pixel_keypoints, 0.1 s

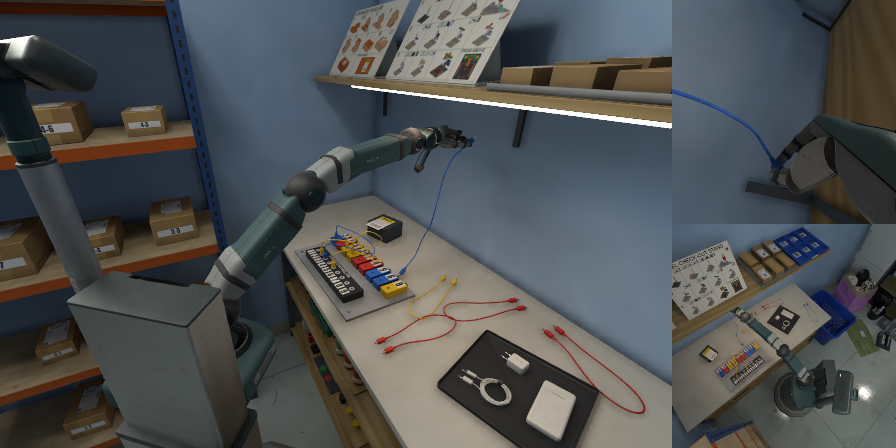R 417 -259 1054, 97 21 11, 7 -70 71, 0, tips 15 37 124, 16 59 125, 7 45 63. Base. Camera 742, -3 -89 -45

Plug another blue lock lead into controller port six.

R594364500630379503628376497t504514495i503486494m500500500
